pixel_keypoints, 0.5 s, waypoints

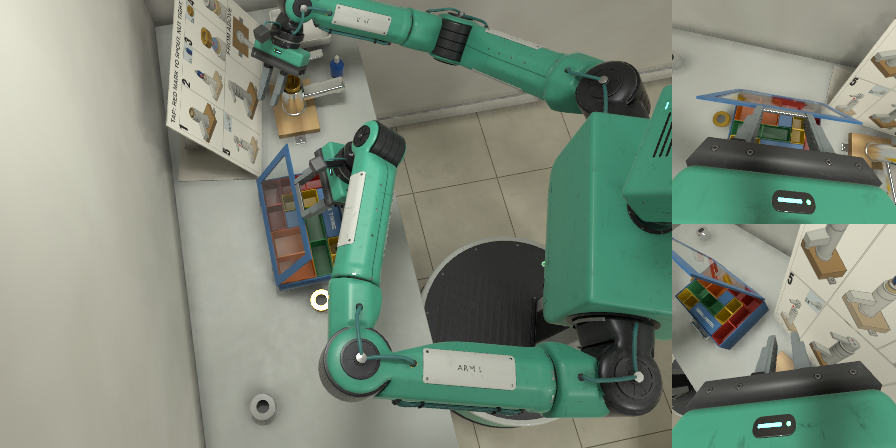R -146 -274 1311, -33 82 46, -89 -44 16, 21. L -60 -53 1174, -64 38 67, -21 -92 33, 60. Base. Camera 1296, 0 -33 -94

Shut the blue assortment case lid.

R448230500440316500424304500 L551435591502447571509495573 B500500500
